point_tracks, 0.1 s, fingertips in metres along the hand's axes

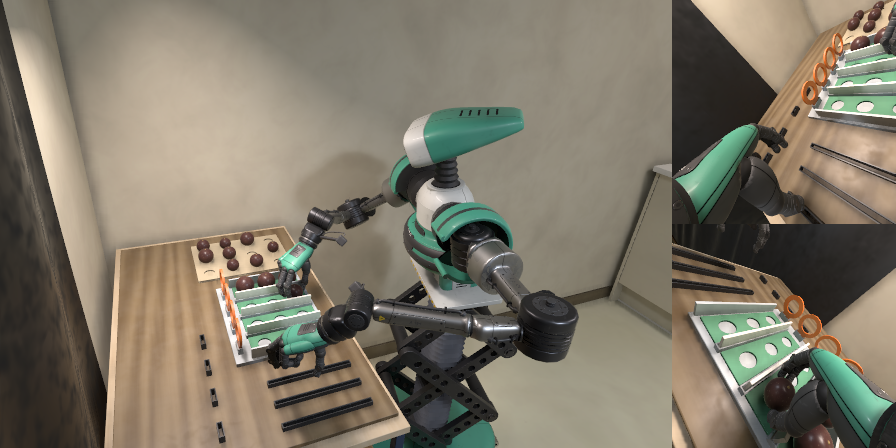R -120 193 1318, -10 92 39, -66 23 -71, 46, tips 15 15 125, 24 76 126, 7 76 125, -10 42 56, -22 41 51. L -81 299 957, -14 87 47, 97 22 -13, 71, tips 14 -4 125, 24 -90 126, 7 -89 125, -10 -40 66, -21 -39 59. Base. Camera 1681, 4 -89 -45
0: (296.2, 252.7, 1.272)
1: (301.7, 285.7, 1.342)
2: (285.3, 293.4, 1.295)
3 thumb: (0.015, 0.015, 0.125)
4 index: (0.024, 0.076, 0.126)
5 middle: (0.007, 0.076, 0.125)
6 ring: (-0.010, 0.042, 0.056)
7 little: (-0.022, 0.041, 0.051)
10: (302.4, 320.7, 0.901)
11: (317.2, 370.4, 0.951)
12: (276.0, 359.1, 0.962)
13 thumb: (0.014, -0.004, 0.125)
14 index: (0.024, -0.090, 0.126)
15 middle: (0.007, -0.089, 0.125)
16 ring: (-0.010, -0.040, 0.066)
17 little: (-0.021, -0.039, 0.059)
base: (0.000, 0.000, 0.000)

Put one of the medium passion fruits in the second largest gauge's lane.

0: (296.2, 252.7, 1.271)
1: (302.2, 285.5, 1.343)
2: (284.8, 293.6, 1.293)
3 thumb: (0.015, 0.014, 0.125)
4 index: (0.024, 0.077, 0.126)
5 middle: (0.007, 0.079, 0.125)
7 little: (-0.022, 0.041, 0.052)
10: (302.4, 320.8, 0.901)
11: (317.2, 370.4, 0.951)
12: (276.0, 359.1, 0.963)
13 thumb: (0.015, -0.003, 0.125)
15 middle: (0.007, -0.090, 0.125)
16 ring: (-0.010, -0.040, 0.065)
17 little: (-0.021, -0.039, 0.058)
